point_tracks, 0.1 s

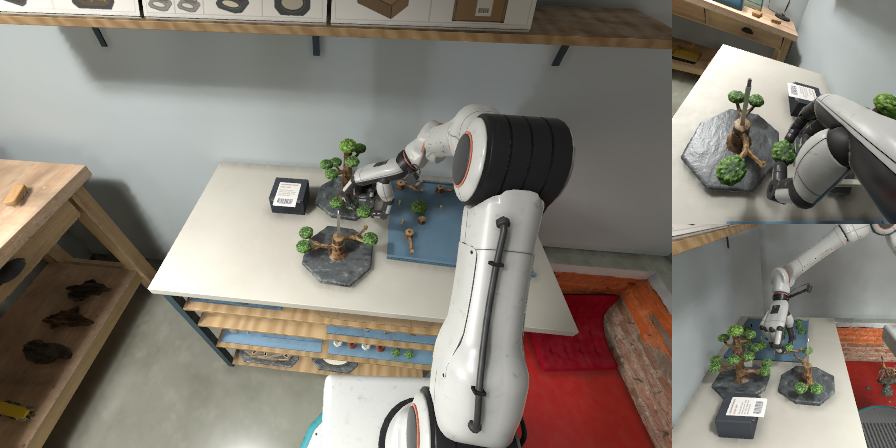R 84 -30 902, -11 79 60, -89 -34 29, 22, tips 24 37 155, 24 96 156, 9 64 90, -14 61 81, -31 59 73. Base. Camera 786, 0 -65 -76
0: (370.3, 177.8, 0.830)
1: (369.5, 215.3, 0.896)
2: (356.6, 210.6, 0.908)
3: (0.024, 0.037, 0.155)
4: (0.024, 0.096, 0.156)
5: (0.009, 0.064, 0.090)
6: (-0.014, 0.061, 0.081)
7: (-0.031, 0.059, 0.073)
base: (0.000, 0.000, 0.000)

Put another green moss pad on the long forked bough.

0: (371.5, 182.5, 0.825)
1: (368.2, 219.0, 0.893)
2: (360.0, 216.0, 0.900)
3: (0.025, 0.040, 0.154)
4: (0.024, 0.093, 0.155)
5: (0.009, 0.063, 0.092)
6: (-0.014, 0.060, 0.082)
7: (-0.030, 0.058, 0.074)
